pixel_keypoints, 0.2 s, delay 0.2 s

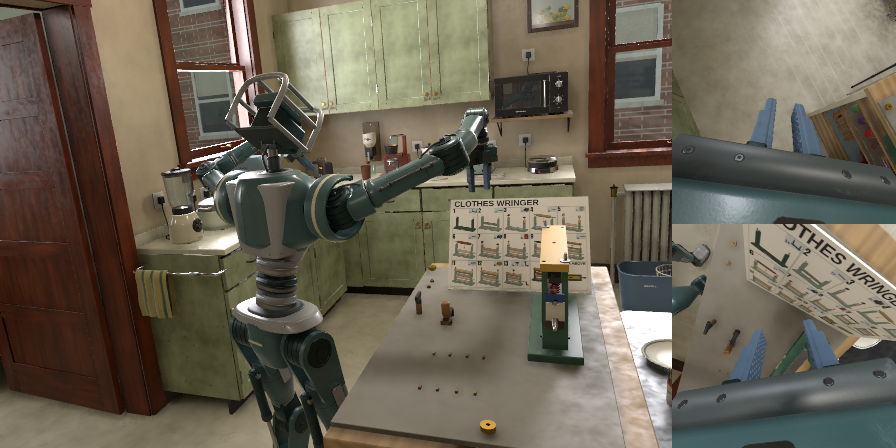R 443 -115 1664, 10 97 22, 92 -18 35, 45. L -106 -231 2177, 62 61 50, 53 15 -83, 20. Base. Camera 655, -10 -97 -23

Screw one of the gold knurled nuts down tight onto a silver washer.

R611384563607441557618436568 B500500500
